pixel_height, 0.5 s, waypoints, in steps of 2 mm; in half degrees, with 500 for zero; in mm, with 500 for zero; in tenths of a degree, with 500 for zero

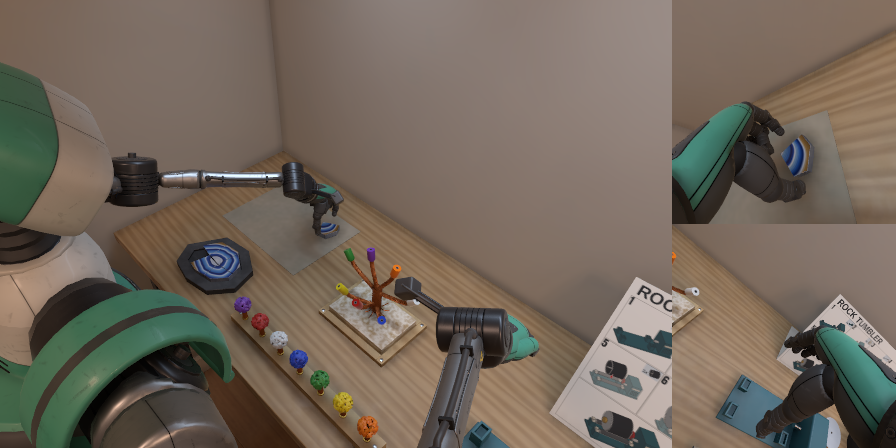R 203 636 418, 0 100 0, 70 0 71, 96, tips 15 -12 123, 21 106 124, 4 106 125, -13 107 122, -28 104 102. L -35 854 995, 1 100 1, -50 2 -86, 44, tips 15 -6 124, 15 -87 126, 6 -43 74, -10 -40 66, -22 -39 60. Base. Camera 1678, -1 66 76, 100 1 0

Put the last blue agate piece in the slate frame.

R481365521 L326225403500500500492t500494500i500506500m500500500r500500500l500500500 B500500500
